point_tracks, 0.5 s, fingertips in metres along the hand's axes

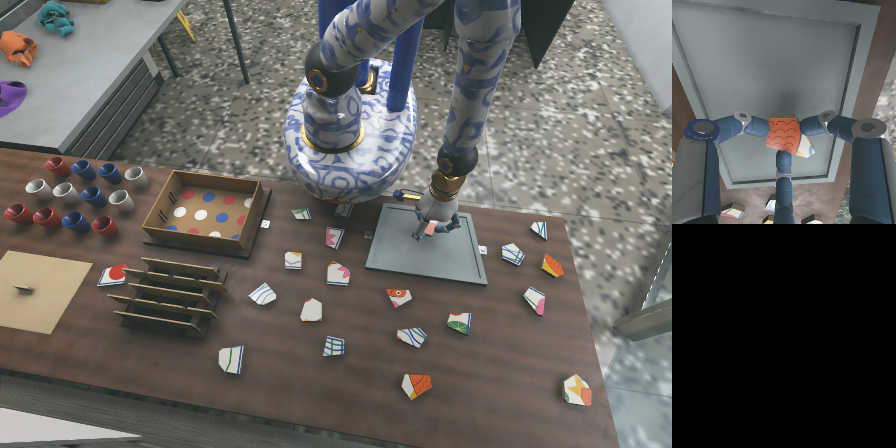R 231 14 831, 0 56 83, 65 -62 43, 36, tips 0 -26 132, 24 13 132, -22 12 132. Base. Camera 753, 0 -53 -85
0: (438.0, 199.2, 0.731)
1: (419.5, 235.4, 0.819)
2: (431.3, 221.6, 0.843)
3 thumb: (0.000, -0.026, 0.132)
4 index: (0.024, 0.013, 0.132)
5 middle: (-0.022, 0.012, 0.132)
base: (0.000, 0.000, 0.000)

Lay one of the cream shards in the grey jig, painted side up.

0: (439.1, 201.5, 0.740)
1: (422.4, 235.1, 0.831)
2: (431.2, 225.0, 0.848)
3 thumb: (0.000, -0.017, 0.128)
4 index: (0.010, 0.006, 0.125)
5 middle: (-0.009, 0.009, 0.125)
